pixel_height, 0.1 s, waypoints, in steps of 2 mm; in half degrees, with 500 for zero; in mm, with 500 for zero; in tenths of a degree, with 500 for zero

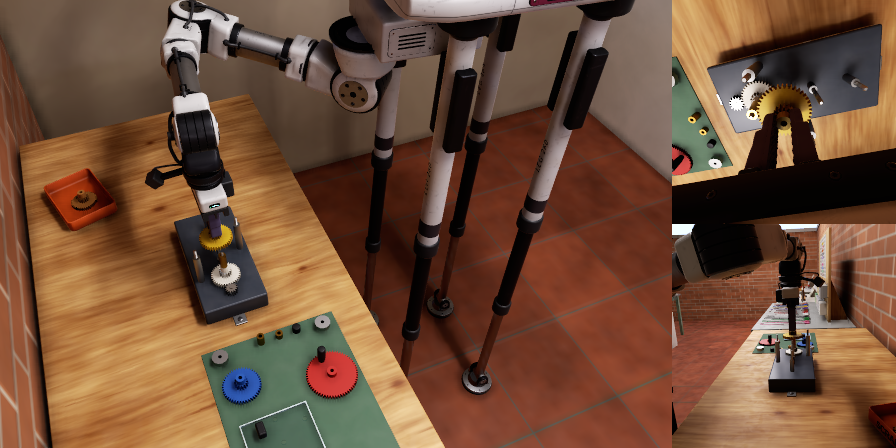R -222 854 800, -1 100 0, -39 0 92, 15. Base. Camera 1850, 1 73 69, 100 -1 0

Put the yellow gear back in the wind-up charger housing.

R214231490499500500485 B500500500
